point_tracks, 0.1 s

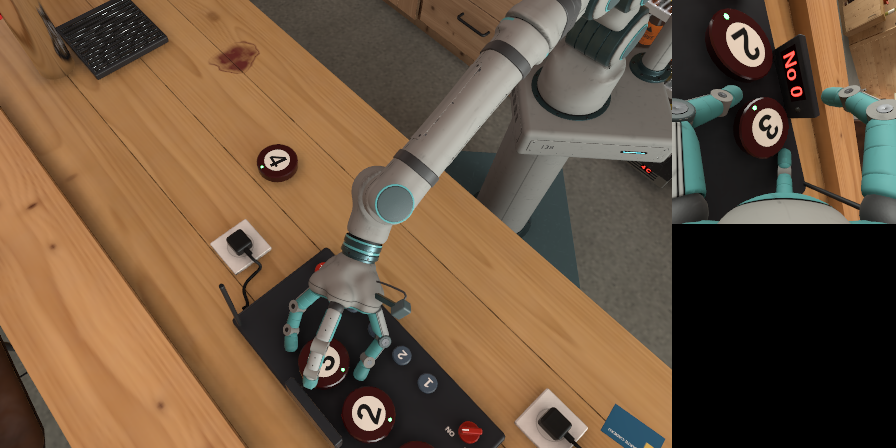R -22 219 856, -31 94 14, -91 -25 -33, 114, tips 0 -68 179, 54 31 178, -60 36 179. Camera 926, 0 -48 -88
0: (345.1, 291.9, 0.839)
1: (359.1, 369.0, 0.878)
2: (281.0, 354.6, 0.834)
3: (0.000, -0.068, 0.179)
4: (0.054, 0.031, 0.178)
5: (-0.060, 0.036, 0.179)

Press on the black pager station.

0: (345.6, 291.7, 0.841)
1: (360.4, 368.6, 0.881)
2: (280.9, 354.1, 0.835)
3: (0.000, -0.071, 0.179)
4: (0.057, 0.033, 0.178)
5: (-0.058, 0.033, 0.179)
